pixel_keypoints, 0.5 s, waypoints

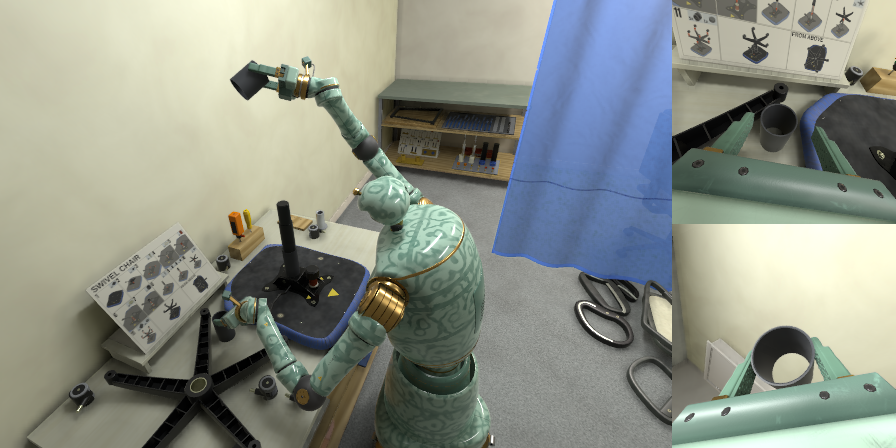R -228 -420 1029, -97 -21 -10, -11 7 99, 70. L -382 314 1285, -66 22 72, 56 -49 66, 81. Base. Camera 1745, -5 -82 -57

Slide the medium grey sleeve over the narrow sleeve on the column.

R460292500417266504420286496 L400639540395628536375656537 B500500500
